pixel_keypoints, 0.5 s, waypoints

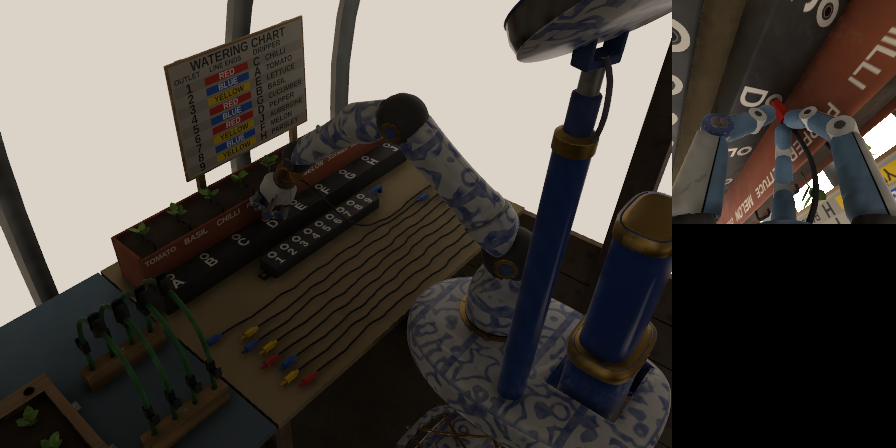R -179 -41 1578, -38 44 82, -62 -77 13, 9, tips 0 -18 147, 8 4 143, -9 4 143. Base. Camera 1037, -1 -79 -62

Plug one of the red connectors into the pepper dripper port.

R445453508433490508430482507t500501500i497499499m503499499 B500500500
